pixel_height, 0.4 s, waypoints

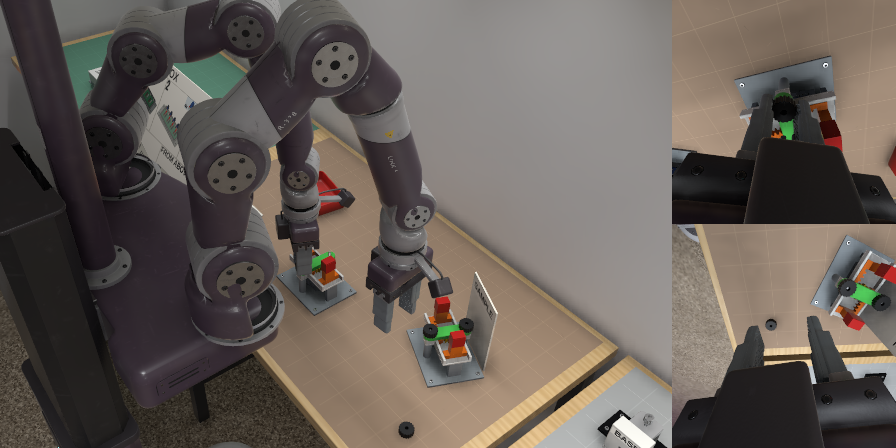R 102 813 745, -1 100 0, 72 0 70, 47. L -53 921 972, 0 100 1, -21 -1 98, 24. Base. Camera 1001, 1 65 76, 100 -1 0

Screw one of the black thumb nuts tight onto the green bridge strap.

R394312188500501499500 L302262081500485500515 B499500500
